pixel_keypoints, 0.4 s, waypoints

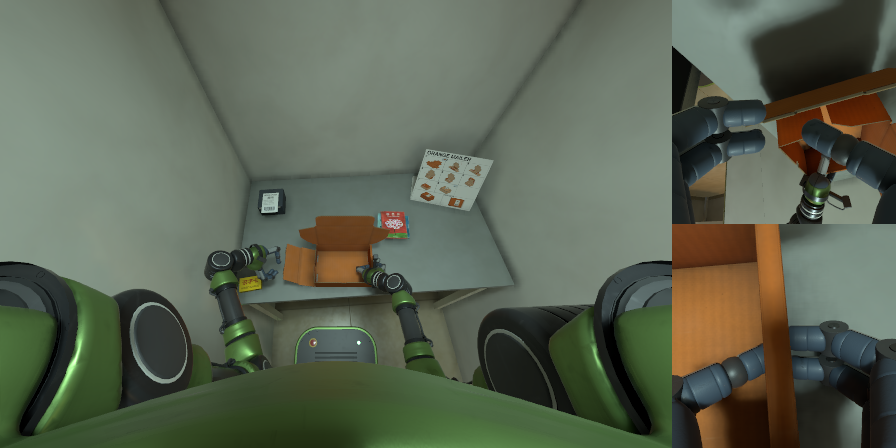R 152 184 987, 5 -14 99, 100 -1 -5, 4, tips 0 -12 128, 12 8 130, -12 8 130. L -227 170 877, 47 46 75, 38 -88 30, 23, tips 0 21 130, 12 -20 130, -12 -20 131. Base. Head 0 60. Camera 1744, 0 -50 -87

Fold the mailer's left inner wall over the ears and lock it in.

R537577502532561501534561502t500515490i500489494m500488493 L420556562444562558438580555t500500500i500500500m500500500 B500500500
